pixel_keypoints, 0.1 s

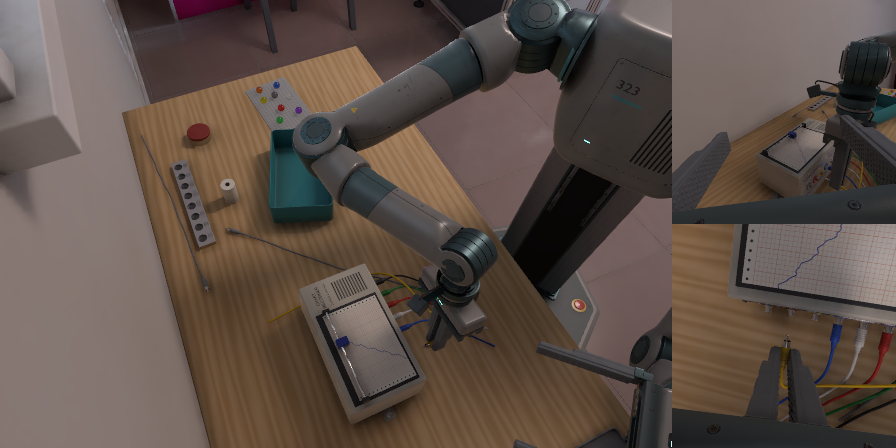R 193 223 896, -2 67 74, -41 -68 60, 10. L 272 235 634, -89 -26 37, 41 -79 45, 128. Base. Camera 948, -1 -55 -84

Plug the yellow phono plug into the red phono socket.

R605630516595686517590673511 L796812500708681500685837500 B500500500
